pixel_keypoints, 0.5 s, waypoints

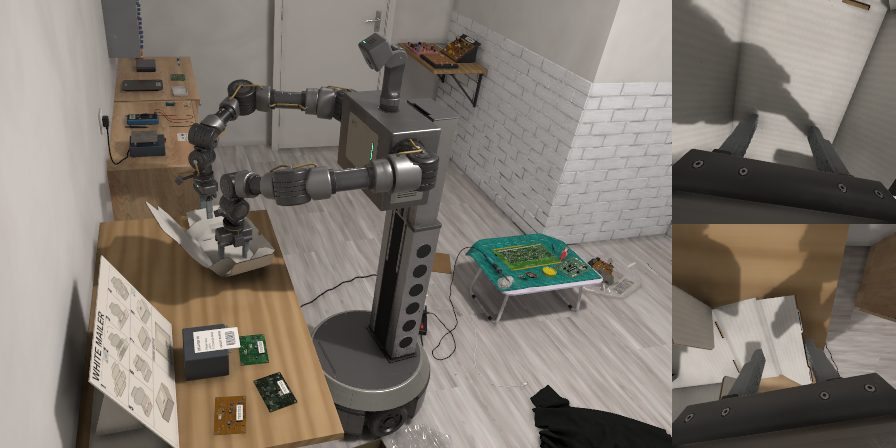R -467 -45 2046, -4 88 47, -53 -42 74, 55. L -340 110 1885, -12 80 59, 85 -22 48, 70. Base. Camera 1139, 8 -84 -53

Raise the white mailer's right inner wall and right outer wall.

R369435491373484498370478485 L398510504410547504385558504 B500500500
